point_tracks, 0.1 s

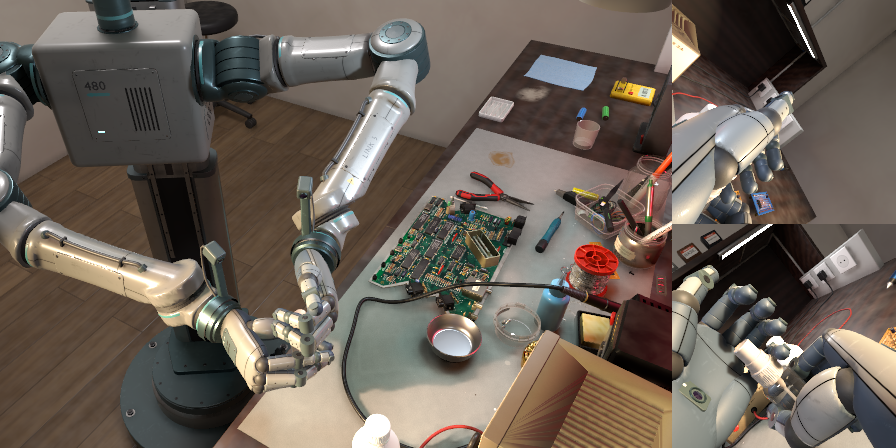R -16 164 715, 99 9 13, 4 62 -78, 1, tips 15 35 120, 24 55 121, 6 48 120, -8 29 63, -18 31 56. L -82 117 634, -73 43 -53, -68 -48 55, 0, tips 62 -97 79, 21 -48 90, 5 -48 94, -12 -45 90, -28 -42 79. Camera 694, 0 -76 -65
0: (225.3, 348.4, 0.700)
1: (322.2, 348.0, 0.723)
2: (322.6, 361.2, 0.707)
3: (0.015, 0.035, 0.120)
4: (0.024, 0.055, 0.121)
5: (0.006, 0.048, 0.120)
6: (-0.008, 0.029, 0.063)
7: (-0.018, 0.031, 0.056)
10: (339.1, 276.6, 0.698)
11: (255.3, 323.5, 0.640)
12: (266.3, 333.9, 0.629)
13: (0.062, -0.097, 0.079)
14: (0.021, -0.048, 0.090)
15: (0.005, -0.048, 0.094)
16: (-0.012, -0.045, 0.090)
17: (-0.028, -0.042, 0.079)

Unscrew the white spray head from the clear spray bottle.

0: (225.4, 348.1, 0.700)
1: (322.3, 347.7, 0.723)
2: (322.7, 360.5, 0.707)
3: (0.018, 0.047, 0.117)
4: (0.022, 0.046, 0.118)
5: (0.005, 0.048, 0.120)
7: (-0.017, 0.031, 0.057)
10: (339.1, 276.3, 0.698)
11: (255.2, 323.2, 0.640)
12: (266.2, 333.7, 0.629)
13: (0.064, -0.096, 0.080)
14: (0.022, -0.051, 0.093)
15: (0.005, -0.052, 0.098)
16: (-0.011, -0.048, 0.093)
17: (-0.029, -0.046, 0.083)
